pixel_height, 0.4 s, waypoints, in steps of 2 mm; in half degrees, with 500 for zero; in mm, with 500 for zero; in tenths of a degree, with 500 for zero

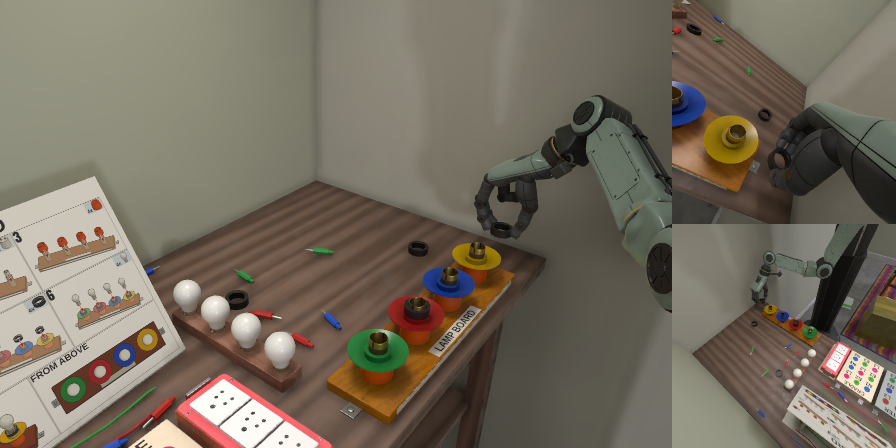R 325 502 917, 0 100 1, -73 -1 68, 34, tips 20 28 149, 31 81 150, 8 81 150, -13 49 71. Base. Camera 1447, 0 48 88, 100 -1 0

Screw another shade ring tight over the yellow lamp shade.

R483225486499495499485t501516496i499494498m500492497r500502497 B500500500
